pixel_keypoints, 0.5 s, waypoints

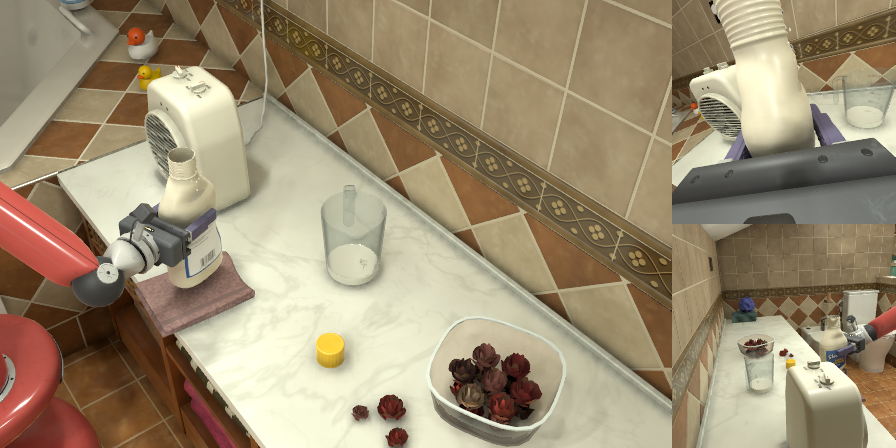R -247 -26 1278, 50 -51 70, 86 36 -35, 66. Camera 1004, 0 -76 -65

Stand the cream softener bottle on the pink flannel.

R306553513337486511371508513
